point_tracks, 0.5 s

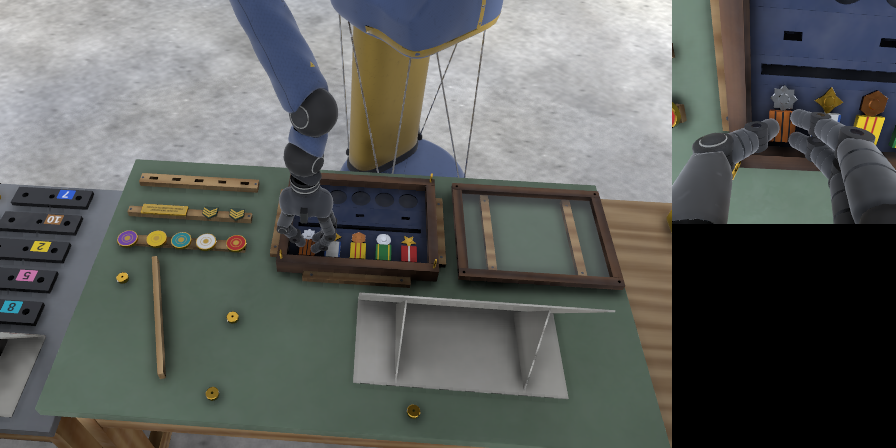R -63 36 1318, -1 63 78, 100 6 -4, 12, tips 0 -17 177, 15 17 178, -15 17 178. Base. Camera 1094, 1 -63 -78
0: (305.4, 204.6, 1.224)
1: (300.1, 238.7, 1.319)
2: (314.2, 239.5, 1.317)
3: (0.000, -0.017, 0.177)
4: (0.015, 0.017, 0.178)
5: (-0.015, 0.017, 0.178)
base: (0.000, 0.000, 0.000)

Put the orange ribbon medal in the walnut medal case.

0: (305.5, 208.1, 1.235)
1: (303.0, 241.8, 1.329)
2: (311.7, 242.3, 1.328)
3: (0.000, 0.007, 0.165)
4: (0.015, -0.002, 0.170)
5: (-0.015, -0.002, 0.170)
